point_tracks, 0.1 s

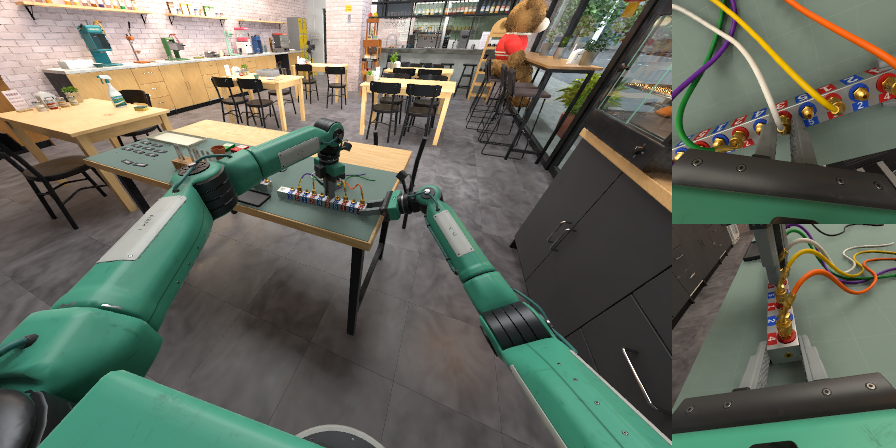R 99 -52 768, -87 9 49, 35 -60 72, 35. L -22 -107 789, 0 77 64, 61 51 -61, 15. Camera 472, 0 -77 -64
0: (399.1, 203.2, 0.709)
1: (361.7, 212.3, 0.748)
2: (365.9, 203.5, 0.788)
10: (327.9, 160.2, 0.712)
11: (331.6, 194.6, 0.778)
12: (325.7, 190.4, 0.799)

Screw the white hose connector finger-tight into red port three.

0: (399.3, 203.1, 0.708)
1: (362.3, 211.2, 0.751)
2: (365.7, 204.2, 0.783)
10: (327.8, 160.0, 0.711)
11: (332.4, 195.6, 0.772)
12: (324.9, 189.3, 0.804)
